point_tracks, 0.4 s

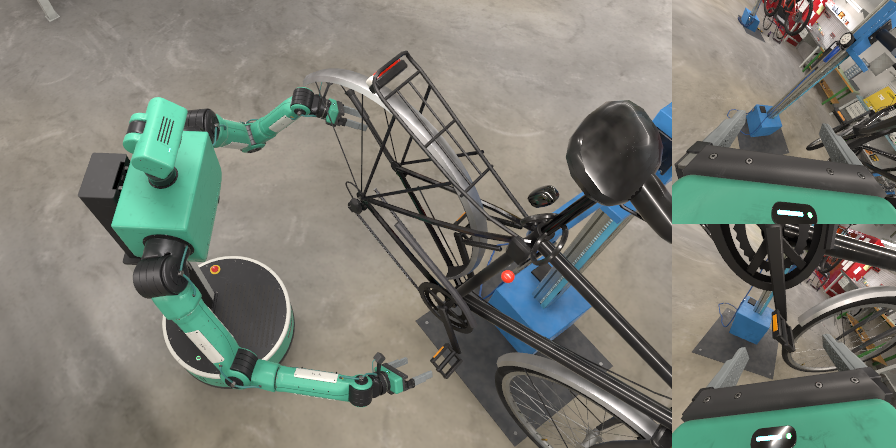R 250 450 1689, 85 -19 49, 51 13 -85, 110. L 85 -346 1809, 94 25 24, 7 53 -85, 110. Camera 2567, -3 -48 -87
0: (383.9, 379.8, 1.630)
1: (402.1, 359.9, 1.744)
2: (428.6, 374.5, 1.633)
10: (326.8, 108.7, 1.780)
11: (362.7, 127.0, 1.754)
12: (358.4, 112.7, 1.864)

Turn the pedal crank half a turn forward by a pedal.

0: (389.8, 378.8, 1.652)
1: (408.9, 362.9, 1.765)
2: (434.3, 375.2, 1.651)
10: (326.8, 108.7, 1.781)
11: (362.7, 127.0, 1.754)
12: (358.4, 112.7, 1.864)
